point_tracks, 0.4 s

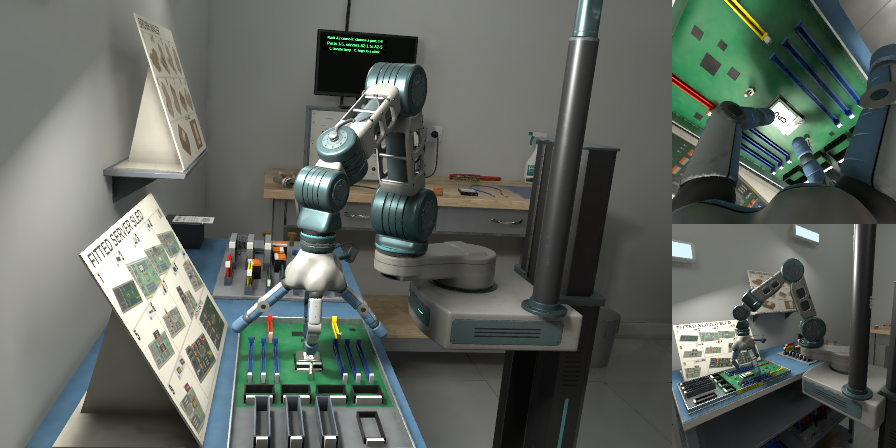R -45 197 1053, -8 97 21, 9 22 -97, 40, tips 0 -30 157, 123 0 138, 0 29 158, -124 0 138. Base. Camera 486, 7 -97 -22
0: (314.5, 270.4, 1.027)
1: (308.4, 329.8, 1.082)
2: (310.2, 343.9, 1.024)
3: (0.000, -0.030, 0.157)
4: (0.123, 0.000, 0.138)
5: (0.000, 0.029, 0.158)
6: (-0.124, 0.000, 0.138)
base: (0.000, 0.000, 0.000)

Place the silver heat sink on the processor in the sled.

0: (314.4, 263.2, 1.025)
1: (308.3, 323.0, 1.080)
2: (310.1, 336.9, 1.021)
3: (0.000, -0.030, 0.158)
4: (0.124, 0.000, 0.138)
5: (0.000, 0.030, 0.157)
